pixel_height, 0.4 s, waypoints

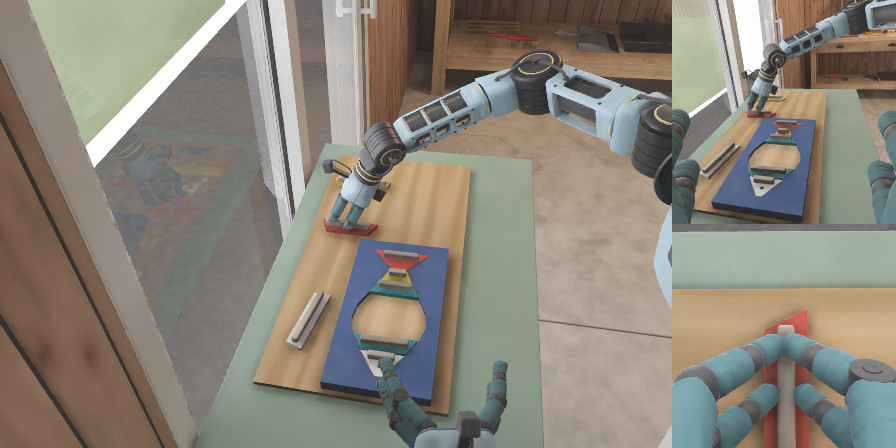R -33 823 973, -43 90 10, 22 0 98, 0, tips 19 -7 131, 19 6 131, -19 14 131, -19 -11 131. L 91 590 396, 0 7 100, 100 8 -1, 112, tips 19 66 131, 19 -66 131, -19 -66 131, -19 66 131. Base. Camera 866, -4 65 76, 100 5 0

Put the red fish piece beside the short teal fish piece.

R340210063499500501501t500501499i500496497m500493498r500505498 L441380276500500500500 B500500500
